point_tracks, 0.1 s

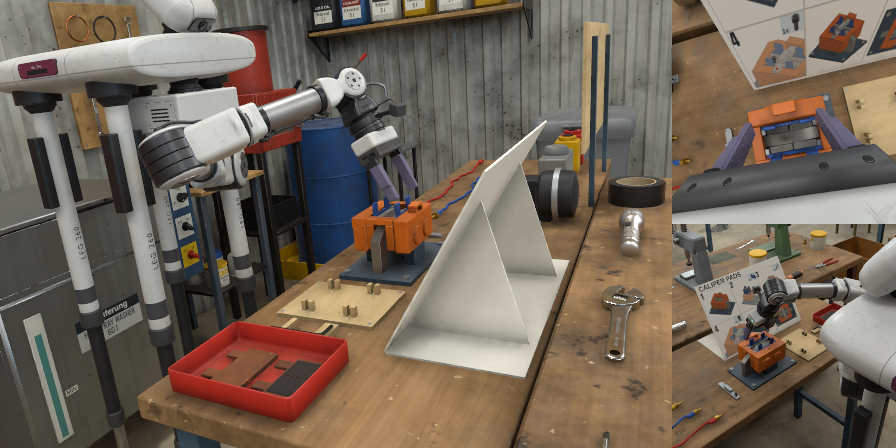R 128 -69 1072, 49 87 2, -49 29 -82, 86. Base. Camera 400, -11 -96 -28
0: (370.6, 133.9, 1.070)
1: (410.9, 181.6, 1.115)
2: (389.8, 194.5, 1.028)
base: (0.000, 0.000, 0.000)

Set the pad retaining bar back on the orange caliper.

0: (375.4, 122.6, 1.104)
1: (413.7, 169.5, 1.151)
2: (393.7, 181.1, 1.063)
